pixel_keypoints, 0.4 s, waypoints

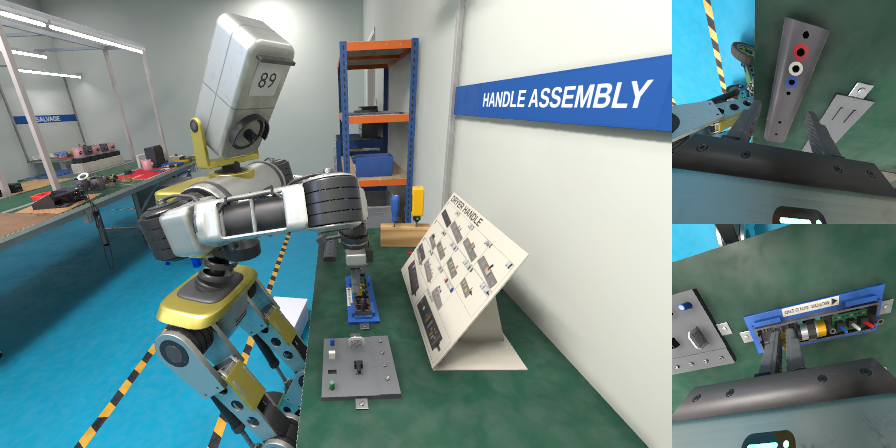R 53 166 837, 5 93 35, 0 -35 94, 8. L -22 60 1209, 4 99 12, 100 -3 -3, 62. Base. Camera 524, -4 -94 -35

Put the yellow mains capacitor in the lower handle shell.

R518539507519603511518597502 L492475500 B500500500
